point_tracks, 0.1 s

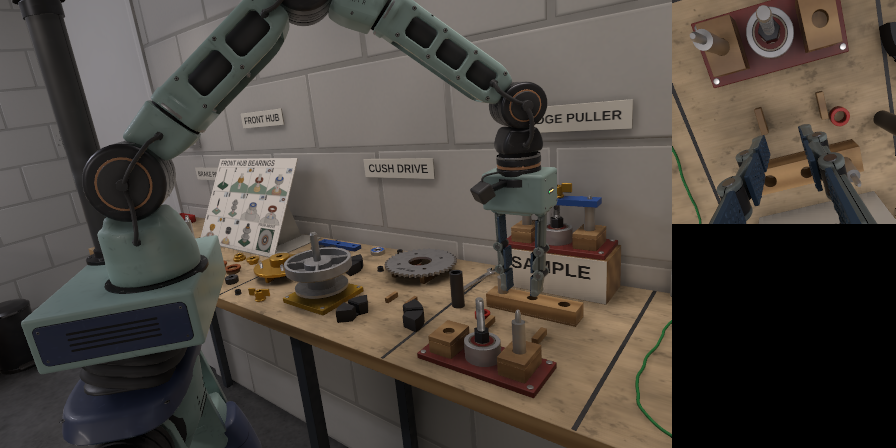R 305 90 762, 14 95 28, -72 -10 69, 36. Base. Camera 436, -14 -95 -27
0: (518.6, 208.0, 0.729)
1: (537.8, 281.2, 0.743)
2: (504.0, 275.0, 0.781)
base: (0.000, 0.000, 0.000)

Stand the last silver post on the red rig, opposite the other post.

0: (507.4, 193.1, 0.776)
1: (525.9, 262.1, 0.790)
2: (494.5, 257.2, 0.829)
